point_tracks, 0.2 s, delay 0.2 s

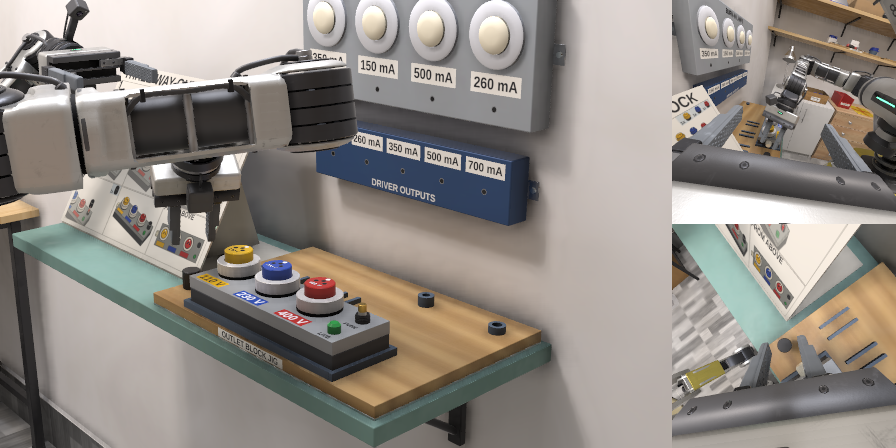R -197 12 1311, -13 72 68, 95 -10 29, 38. L -317 -208 1365, 69 28 -67, -73 20 -66, 110. Camera 506, 0 -95 -30
0: (194.7, 164.7, 1.230)
1: (170.9, 233.5, 1.303)
2: (212.6, 229.4, 1.320)
10: (71.4, 63.5, 1.446)
11: (72.2, 82.4, 1.322)
12: (152.1, 73.5, 1.408)

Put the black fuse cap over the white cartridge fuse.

0: (193.7, 174.8, 1.237)
1: (169.3, 242.4, 1.310)
2: (210.7, 238.1, 1.328)
10: (71.0, 63.2, 1.445)
11: (72.0, 82.1, 1.322)
12: (151.9, 73.1, 1.407)
